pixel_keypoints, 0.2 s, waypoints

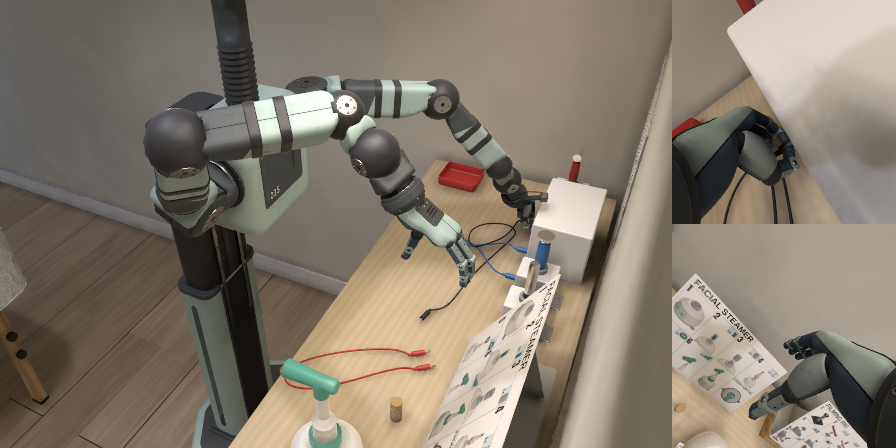R 153 59 929, 4 79 61, 88 26 -39, 81, tips 13 -10 103, 18 89 104, 3 90 105, -11 90 102. L 526 8 1656, 25 91 34, -46 42 -78, 1, tips 13 -28 90, 15 -47 92, 6 -38 52, -9 -37 47. Base. Camera 1073, -4 -79 -61

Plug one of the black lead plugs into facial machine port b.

R605462500 L689444496695507497696504493t505477485i506522480m500500499r500500499 B500500500
